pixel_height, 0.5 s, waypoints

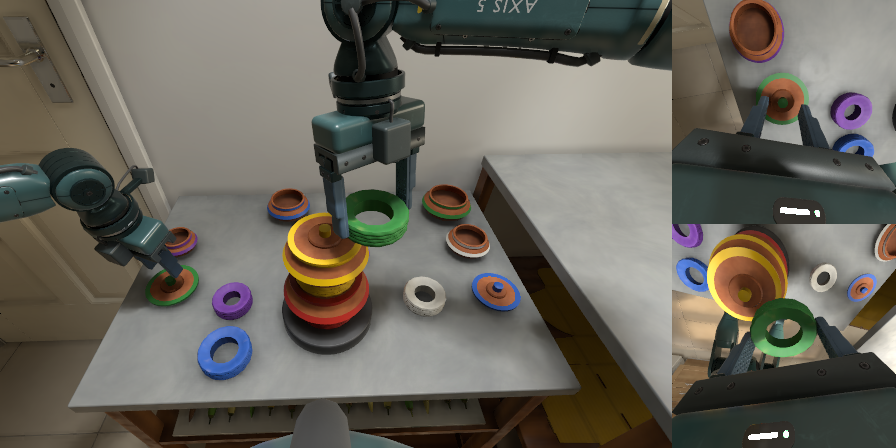R 45 251 301, 10 98 -15, 85 0 53, 83. L -298 429 372, 7 98 20, 94 0 -35, 42. Base. Camera 492, 0 67 74, 100 0 0

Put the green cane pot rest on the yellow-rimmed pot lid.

R324206236500500500490 L161264063 B500500500
